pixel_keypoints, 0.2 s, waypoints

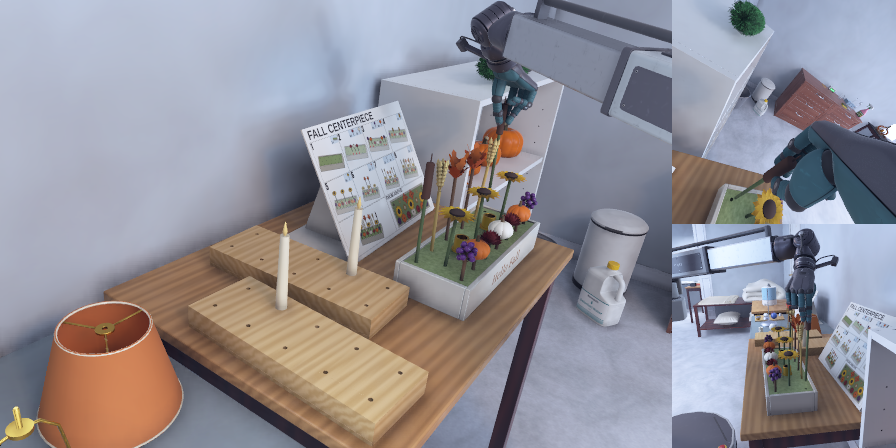R 376 -238 1252, -9 90 43, 83 -17 53, 9, tips 15 36 122, 23 63 123, 6 57 122, -8 30 73, -17 32 65. Base. Camera 579, 9 -90 -42

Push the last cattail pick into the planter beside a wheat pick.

R675266504660348505666346502t501502499i500498500m500500500r500500499l501500500 B500500500
